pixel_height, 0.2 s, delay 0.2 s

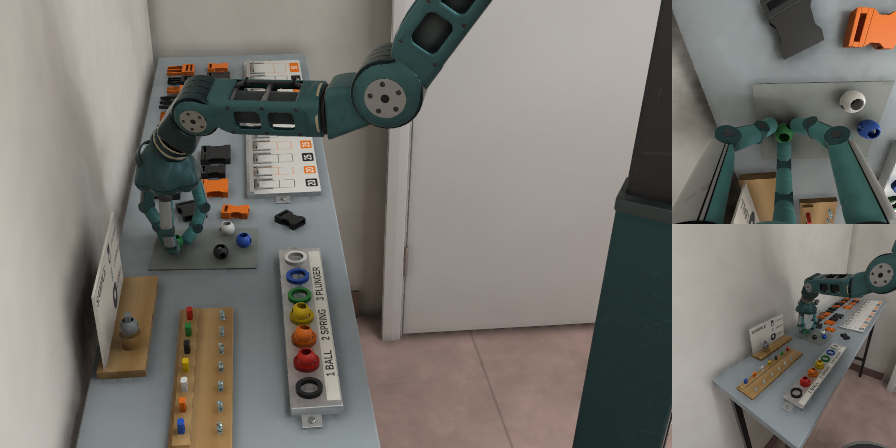R -243 716 1166, 0 100 0, 87 0 -49, 21, tips 0 -18 154, 15 9 154, -17 10 153. Base. Camera 738, 0 51 86, 100 0 0

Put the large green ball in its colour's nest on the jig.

R176227041500503500483t500506497i493496496m507496496 B500500500
